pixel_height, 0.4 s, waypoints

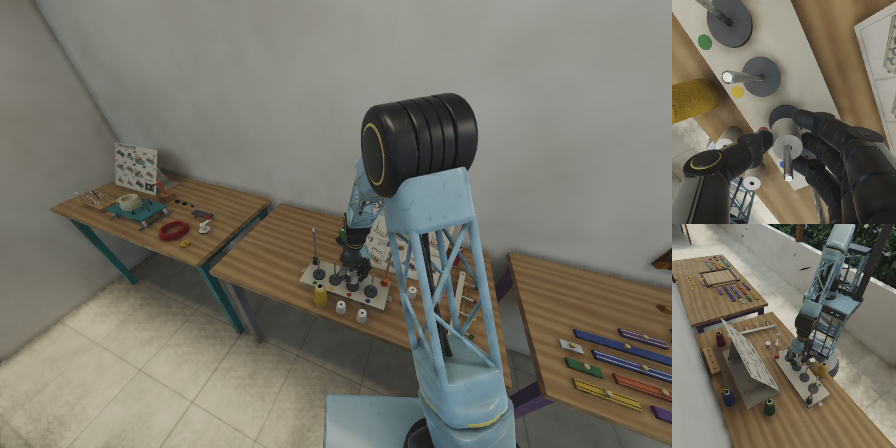R 69 752 577, 0 100 0, 80 0 60, 30, tips 0 -24 176, 30 18 177, 0 29 179, -30 18 176. Base. Camera 827, 0 64 77, 100 0 0

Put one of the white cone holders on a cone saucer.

R351279043500500500485t500507498i500501500m500486496r500501500 B500500500
